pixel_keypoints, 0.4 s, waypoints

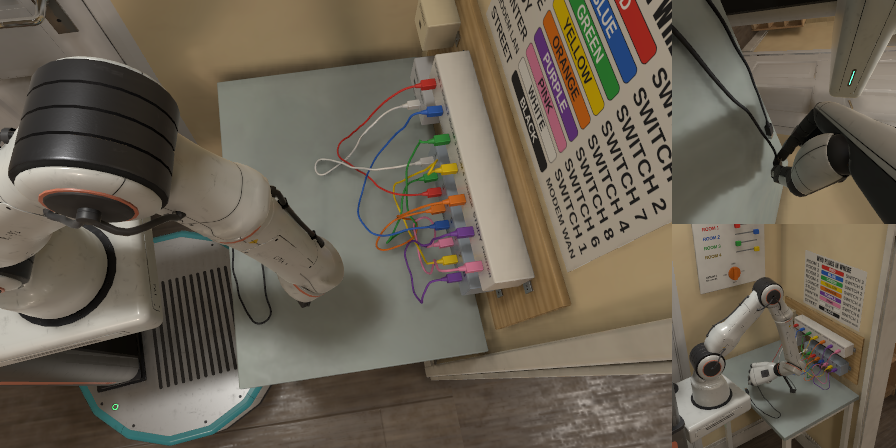R -151 -63 944, 9 -53 85, -99 -11 3, 1, tips 22 52 176, 23 83 178, 9 64 89, -15 60 80, -31 60 72. Camera 920, -1 -32 -95

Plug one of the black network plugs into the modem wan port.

R416430519444396514438393514t501512496i501488496m500500500r500500500l501500500
